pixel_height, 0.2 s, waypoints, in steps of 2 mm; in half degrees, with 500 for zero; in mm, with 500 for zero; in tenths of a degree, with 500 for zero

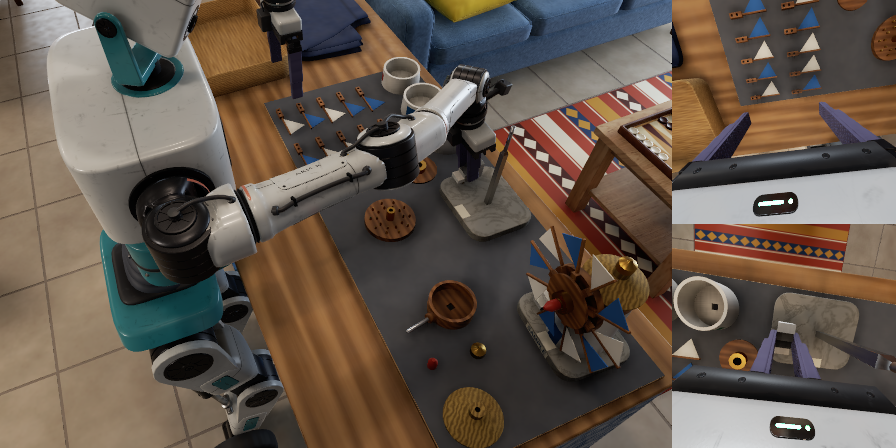R 289 878 821, 19 98 8, 38 0 -92, 27. L -115 741 986, 0 100 0, 38 0 -92, 128. Base. Camera 1770, -1 79 61, 100 1 0

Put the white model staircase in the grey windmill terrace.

R467170443500500500473 L285073515
